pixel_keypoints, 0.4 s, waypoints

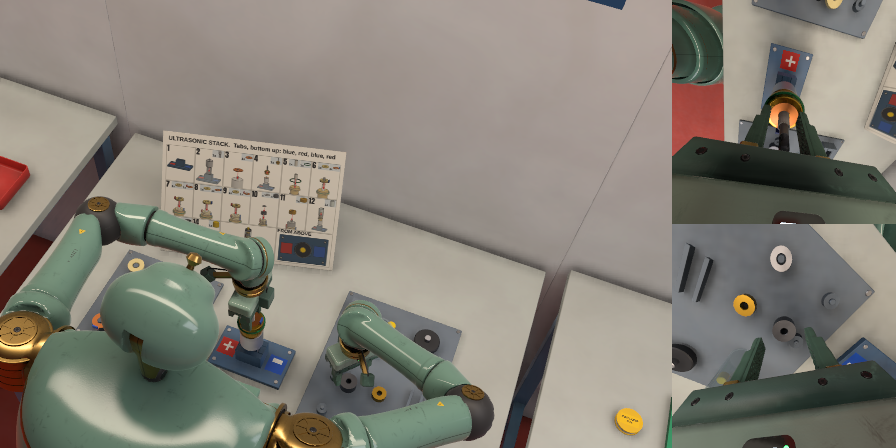R 31 319 1751, -7 61 79, -89 33 -33, 56. L -174 190 1688, -7 60 79, 35 -73 59, 36. Base. Camera 1641, 7 -60 -79

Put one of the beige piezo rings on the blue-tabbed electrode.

L414588498421615501407655496 B500500500
